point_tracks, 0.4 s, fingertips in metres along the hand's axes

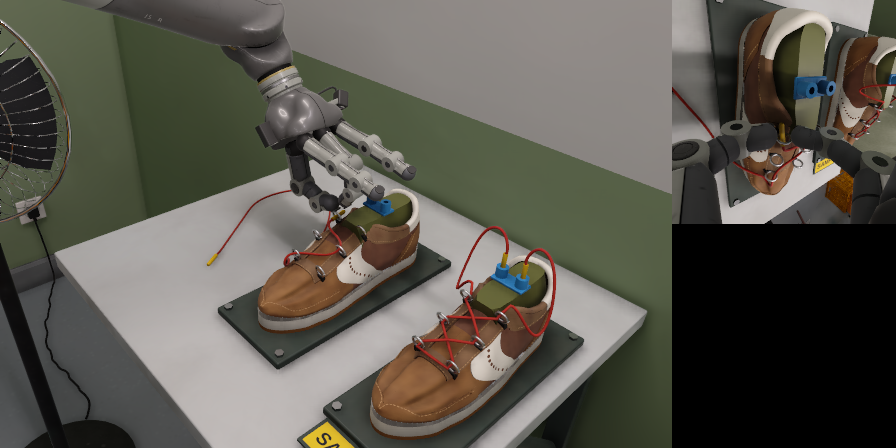R 7 -26 845, 44 88 14, 55 -14 -82, 12, tips 0 -19 158, 30 125 157, 0 17 160, -30 124 157. Camera 551, 3 -84 -54
0: (302.0, 129.3, 0.828)
1: (333.7, 207.1, 0.858)
2: (346.2, 203.3, 0.832)
3 thumb: (0.000, -0.019, 0.158)
4 index: (0.030, 0.125, 0.157)
5 middle: (0.000, 0.017, 0.160)
6 ring: (-0.030, 0.124, 0.157)

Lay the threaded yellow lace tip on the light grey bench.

0: (304.2, 135.6, 0.841)
1: (336.5, 213.0, 0.860)
2: (348.0, 207.9, 0.834)
3 thumb: (0.000, -0.018, 0.158)
5 middle: (0.000, 0.016, 0.160)
